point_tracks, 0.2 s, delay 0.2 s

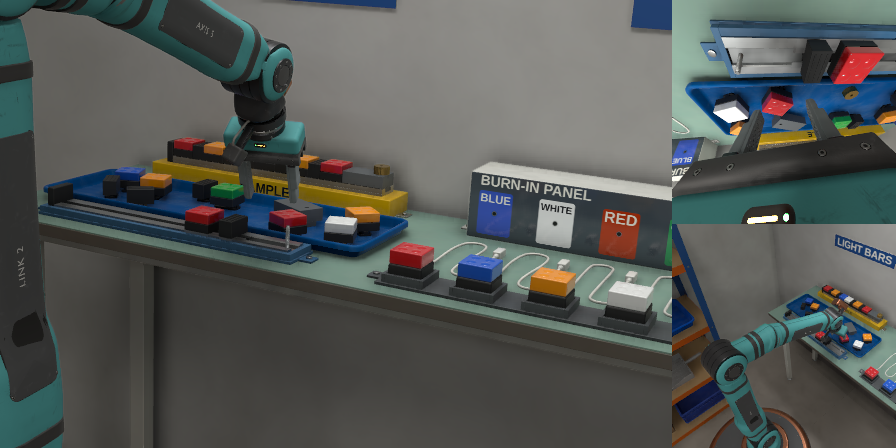R -98 -50 1565, 5 74 67, -98 -10 18, 60. Camera 453, 5 -96 -26
0: (262.6, 126.8, 1.484)
1: (295.7, 192.7, 1.558)
2: (245.0, 187.7, 1.572)

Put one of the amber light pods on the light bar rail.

0: (355.7, 127.9, 1.532)
1: (370.1, 188.5, 1.620)
2: (320.1, 188.2, 1.606)
